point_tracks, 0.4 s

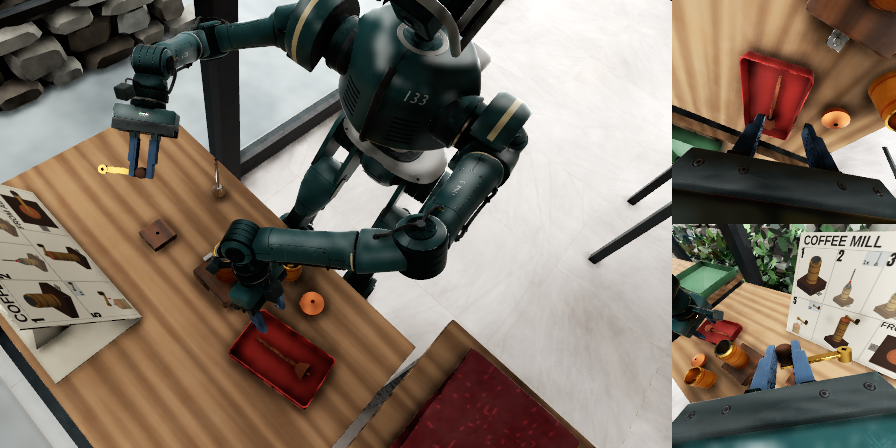R -375 -102 866, -12 99 5, -98 -12 -15, 20. L -132 184 908, 14 74 66, 50 -63 60, 52. Base. Camera 1754, 17 -50 -85
0: (147.1, 108.0, 0.860)
1: (151.6, 171.8, 0.869)
2: (129.8, 169.0, 0.863)
10: (254.3, 274.6, 0.829)
11: (280.0, 301.0, 0.929)
12: (259.1, 327.6, 0.886)
base: (0.000, 0.000, 0.000)

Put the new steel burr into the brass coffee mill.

0: (147.2, 107.9, 0.860)
1: (146.1, 171.0, 0.868)
2: (135.3, 169.7, 0.865)
10: (263.0, 236.5, 0.816)
11: (274.0, 258.8, 0.931)
12: (253.0, 285.5, 0.887)
